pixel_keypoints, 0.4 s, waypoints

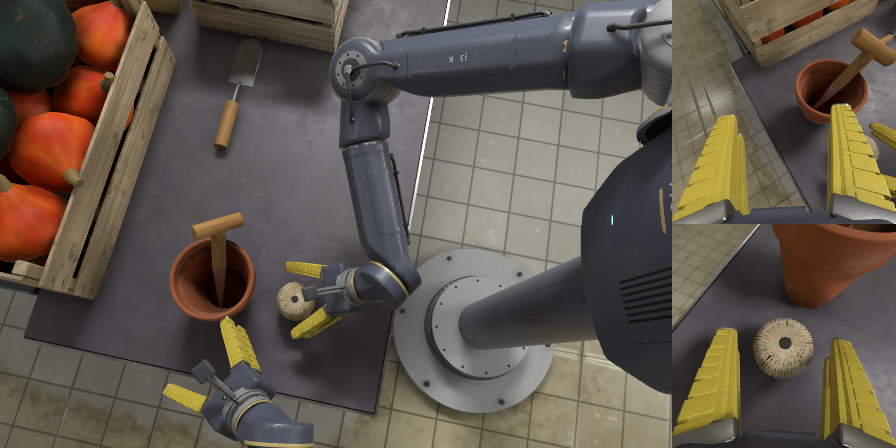R -81 152 1036, -73 25 63, -11 -96 25, 104. L -216 218 843, -60 -30 74, 63 -75 21, 105. Camera 1808, 0 -26 -97

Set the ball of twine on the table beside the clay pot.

R532584427486649432480555433 L401758500392655499342743501
